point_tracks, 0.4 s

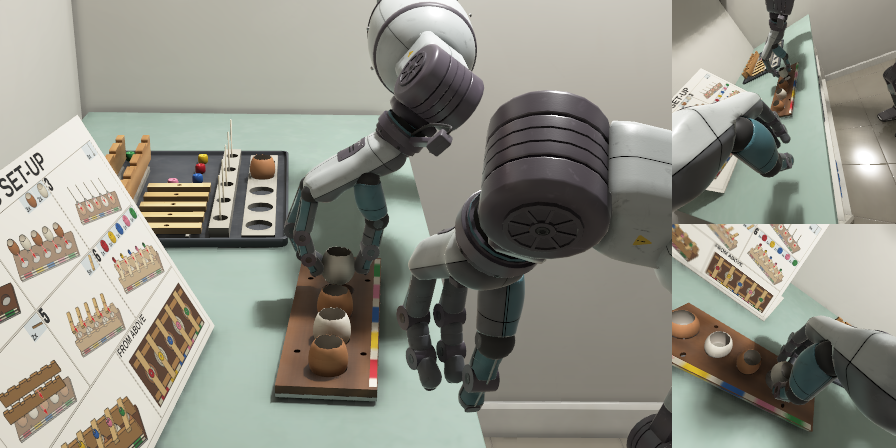R 3 45 1194, -2 92 38, -100 -4 4, 37, tips 21 28 154, 33 85 154, 9 87 154. L 104 129 786, -1 92 39, 41 36 -84, 20, tips 21 -38 153, 30 -78 155, 6 -78 154. Base. Camera 559, 2 -92 -38
0: (339.3, 169.5, 1.148)
1: (359.6, 258.8, 1.193)
2: (315.1, 257.1, 1.195)
3: (0.021, 0.028, 0.154)
4: (0.033, 0.085, 0.154)
5: (0.009, 0.087, 0.154)
10: (467.4, 245.6, 0.740)
11: (470.3, 387.2, 0.770)
12: (445.9, 363.9, 0.803)
13: (0.021, -0.038, 0.153)
14: (0.030, -0.078, 0.155)
15: (0.006, -0.078, 0.154)
base: (0.000, 0.000, 0.000)

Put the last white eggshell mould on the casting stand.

0: (338.6, 171.9, 1.149)
1: (353.9, 260.8, 1.194)
2: (321.0, 259.7, 1.196)
3: (0.022, 0.032, 0.152)
4: (0.033, 0.082, 0.154)
5: (0.009, 0.084, 0.154)
10: (467.5, 245.8, 0.740)
11: (470.5, 387.5, 0.770)
12: (445.8, 363.9, 0.803)
